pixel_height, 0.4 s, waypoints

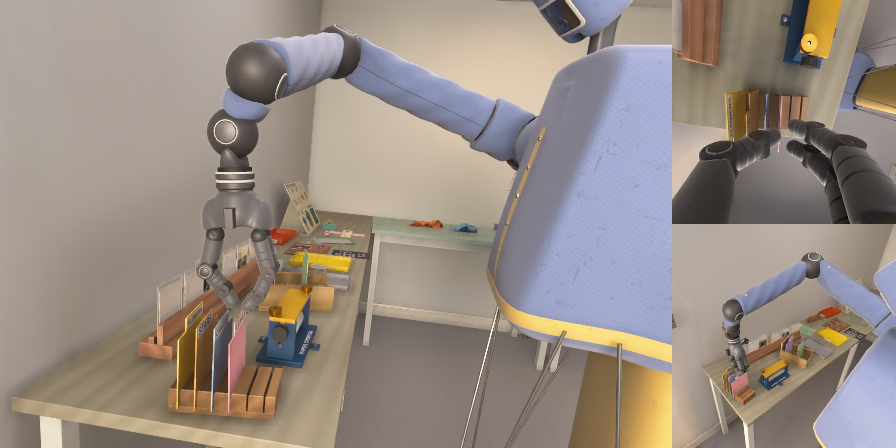R -137 239 605, 9 100 0, 100 -9 -1, 7, tips 0 -15 177, 15 14 178, -15 14 178. Camera 428, 2 17 99, 100 -9 0

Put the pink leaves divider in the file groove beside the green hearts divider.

R240312159500500500501t500500500i500500500m500500500
